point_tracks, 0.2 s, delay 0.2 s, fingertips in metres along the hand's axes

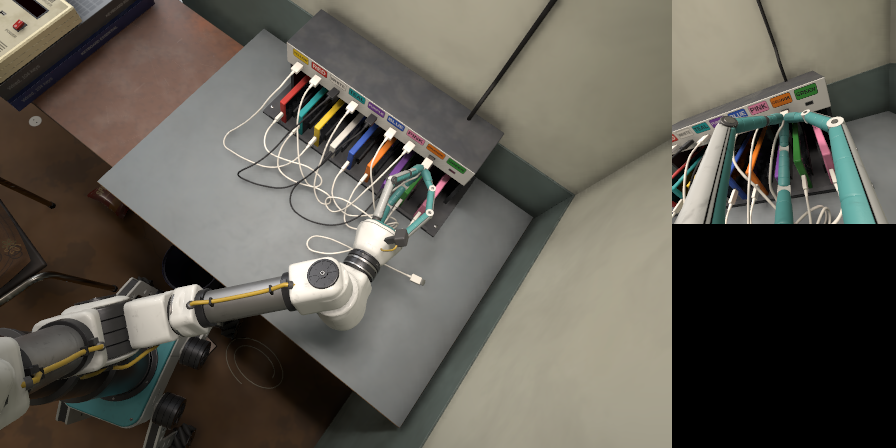R 159 -96 776, 53 -76 37, 44 62 66, 0, tips 0 -7 198, 6 3 198, -5 3 198. Base. Camera 841, 8 -31 -95
0: (388.6, 220.4, 0.732)
1: (417.8, 167.9, 0.769)
2: (421.1, 175.4, 0.782)
3 thumb: (0.000, -0.007, 0.198)
4 index: (0.006, 0.003, 0.198)
5 middle: (-0.005, 0.003, 0.198)
base: (0.000, 0.000, 0.000)

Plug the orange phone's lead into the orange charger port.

0: (390.0, 219.0, 0.733)
1: (418.8, 165.8, 0.769)
2: (422.6, 174.9, 0.785)
3 thumb: (0.000, 0.005, 0.194)
4 index: (-0.009, -0.005, 0.191)
5 middle: (0.009, -0.006, 0.192)
